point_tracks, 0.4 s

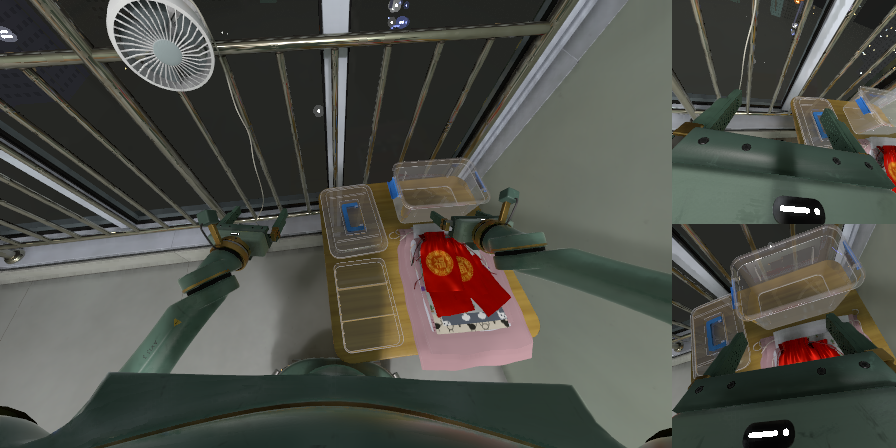R 317 -22 587, -1 -33 94, 100 -1 1, 110. L -183 -26 540, 14 -61 78, 99 5 -13, 110. Base. Camera 1177, 0 -50 -87
0: (485.3, 231.7, 0.474)
1: (431.3, 214.9, 0.587)
2: (480.7, 214.5, 0.588)
10: (234.8, 246.7, 0.447)
11: (284.9, 213.6, 0.532)
12: (233.9, 211.0, 0.549)
base: (0.000, 0.000, 0.000)

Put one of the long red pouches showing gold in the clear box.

0: (475.4, 239.7, 0.508)
1: (426.1, 222.2, 0.620)
2: (472.9, 221.9, 0.621)
10: (241.9, 254.2, 0.481)
11: (288.0, 221.8, 0.565)
12: (239.9, 219.1, 0.583)
